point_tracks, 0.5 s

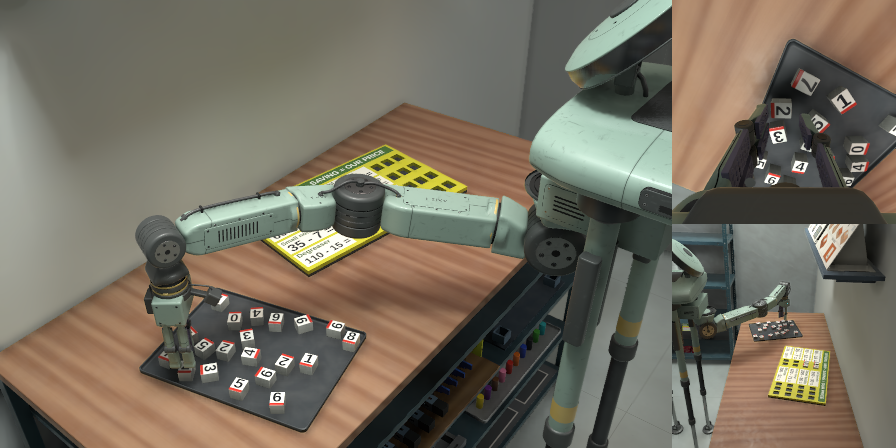R -279 230 1366, 4 82 57, 3 -57 82, 40. Base. Camera 1025, -4 -82 -57
0: (172.5, 298.4, 1.298)
1: (180.3, 359.9, 1.342)
2: (186.6, 336.9, 1.391)
base: (0.000, 0.000, 0.000)

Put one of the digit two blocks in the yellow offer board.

0: (171.7, 304.9, 1.301)
1: (179.0, 365.9, 1.345)
2: (185.5, 342.6, 1.394)
